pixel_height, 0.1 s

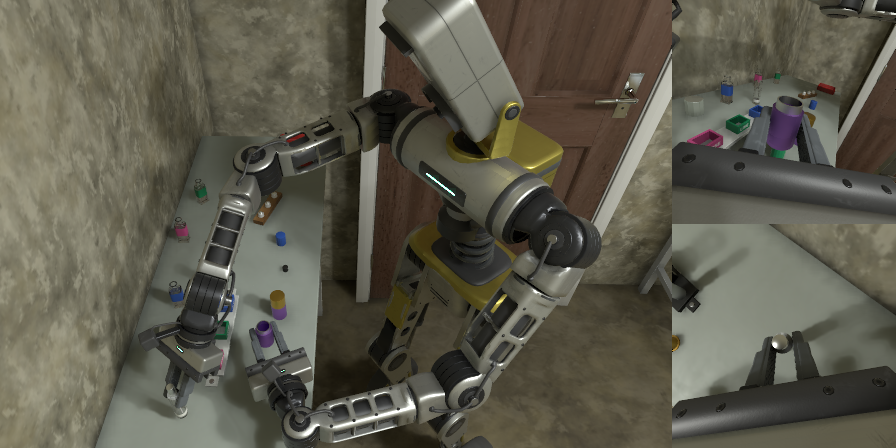R -289 883 458, -33 84 -42, -78 0 63, 21. L -143 870 580, -38 0 92, 92 -1 38, 30. Base. Camera 969, 0 71 71, 100 1 0

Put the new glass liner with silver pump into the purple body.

R173388108500500500497 L263331099500500500470 B500500500
